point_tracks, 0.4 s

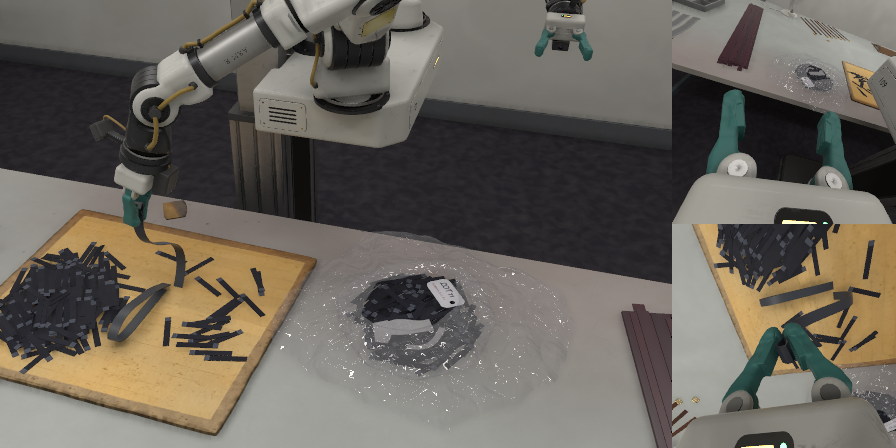R -287 -14 1101, -29 78 56, 31 -48 82, 2. L 426 -324 1442, -20 74 -64, -98 -12 16, 72. Camera 838, 0 -81 -58
0: (146.9, 143.4, 1.034)
1: (130.3, 217.0, 1.092)
2: (138.2, 209.8, 1.110)
10: (563.1, 13.6, 1.519)
11: (537.5, 47.6, 1.450)
12: (587.9, 51.9, 1.435)

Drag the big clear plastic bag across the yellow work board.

0: (130.9, 199.7, 1.018)
1: (113.1, 272.7, 1.073)
2: (121.4, 265.2, 1.091)
10: (563.1, 13.7, 1.519)
11: (537.5, 47.8, 1.449)
12: (588.0, 52.1, 1.434)
